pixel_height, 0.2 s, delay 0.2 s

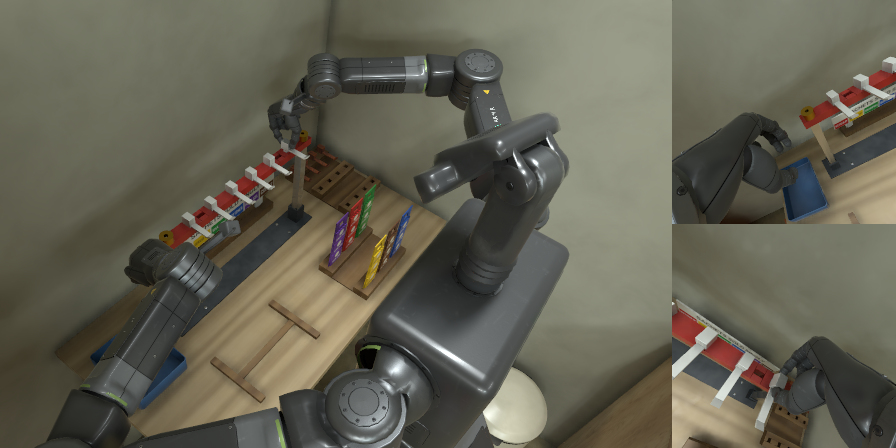R -25 803 962, 12 99 -6, -80 13 58, 8, tips 15 30 124, 15 62 125, 7 45 63, -10 42 56, -22 42 51. L -216 804 560, -1 98 22, 80 14 -58, 31, tips 15 -23 125, 24 -70 125, 6 -70 125, -10 -40 66, -22 -39 59. Base. Camera 1127, 8 74 66, 99 -11 0

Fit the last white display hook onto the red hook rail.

R285142317500500500492t502518494i503482494m500500501r500500500l500500500 L166275323t500500500i500500500m500500500r500499500l500500500 B500500500
